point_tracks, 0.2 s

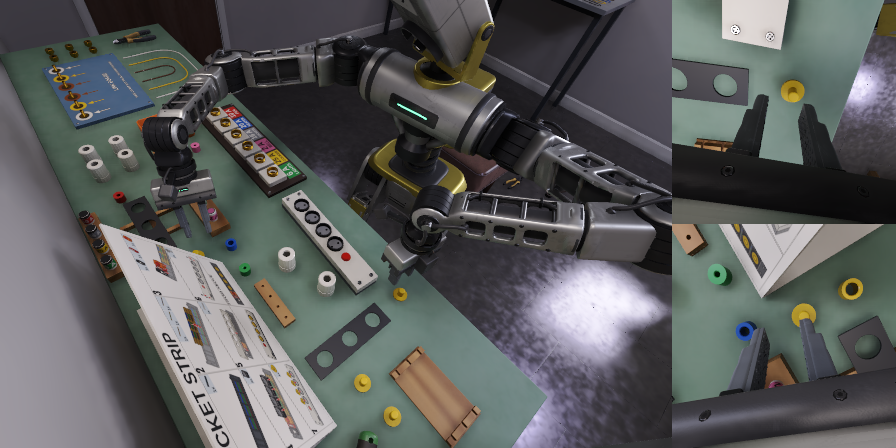R -299 10 727, 5 83 56, -92 25 -29, 30. L 135 104 700, -9 61 79, 82 -40 41, 30. Base. Camera 696, 9 -61 -79
0: (179.8, 177.5, 0.660)
1: (208.8, 224.7, 0.734)
2: (184.5, 230.6, 0.720)
10: (416.4, 240.1, 0.606)
11: (408.9, 267.5, 0.711)
12: (391.0, 278.6, 0.690)
base: (0.000, 0.000, 0.000)

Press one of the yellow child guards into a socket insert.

0: (167.2, 189.9, 0.666)
1: (200.9, 233.3, 0.743)
2: (178.0, 243.1, 0.723)
10: (421.2, 242.6, 0.611)
11: (410.2, 267.0, 0.719)
12: (398.4, 283.3, 0.692)
